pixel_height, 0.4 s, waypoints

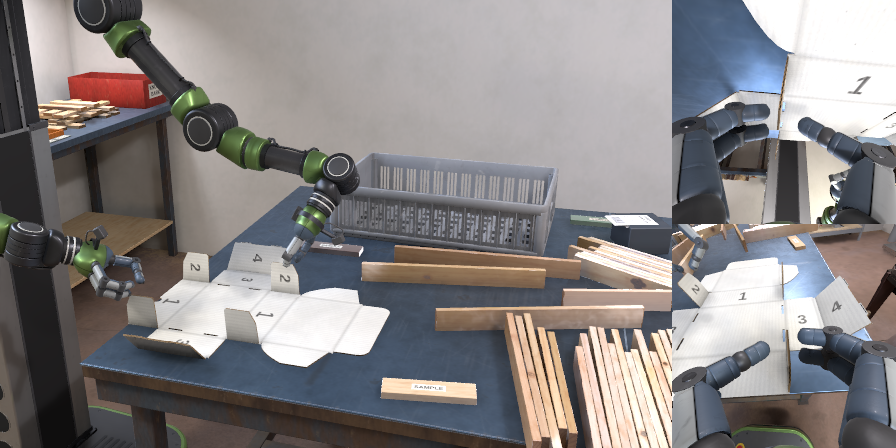R -414 624 1350, 86 44 -27, -30 0 -95, 27, tips 0 -23 130, 12 21 130, -12 22 130. L -113 638 1503, -45 88 14, -30 0 -95, 28, tips 0 23 130, 12 -22 131, -12 -22 131. Base. Camera 717, 0 34 94, 100 1 0

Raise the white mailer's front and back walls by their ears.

R139291081500500500493t500505500i500496501m500496501 L285265070500500500493t500495500i500504500m500504500
